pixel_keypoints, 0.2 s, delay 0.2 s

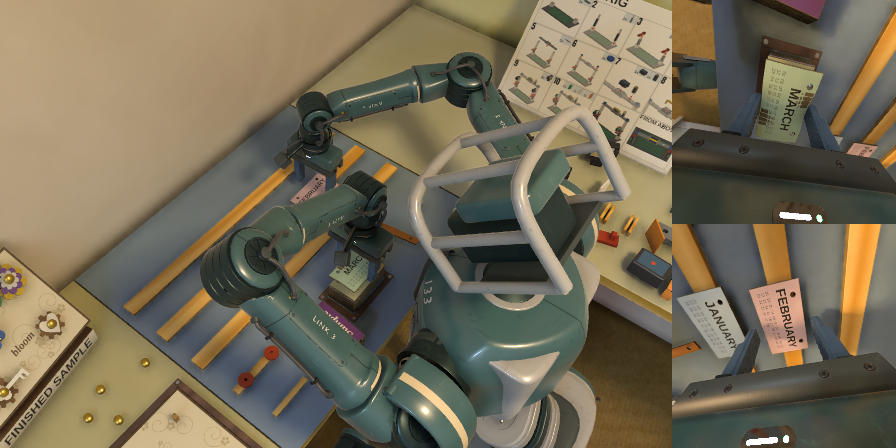R -46 -88 1353, -2 61 80, -82 -46 33, 67. L 41 78 1179, -2 61 79, -80 -49 36, 57. Base. Camera 1055, 3 -61 -79

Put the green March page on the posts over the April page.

R478392511494461510462435510 L523514516505556514535583516 B500500500
